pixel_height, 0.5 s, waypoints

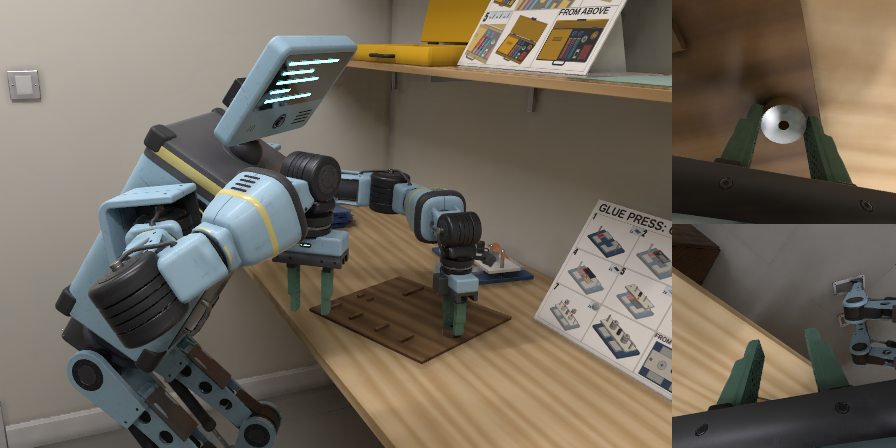R -39 412 948, -1 100 0, -96 -1 28, 40. L 248 583 1238, 0 100 -1, 26 -1 -96, 40. Base. Camera 613, 0 28 96, 100 0 0

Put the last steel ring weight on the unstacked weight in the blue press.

L455308057500500500492 B500500500
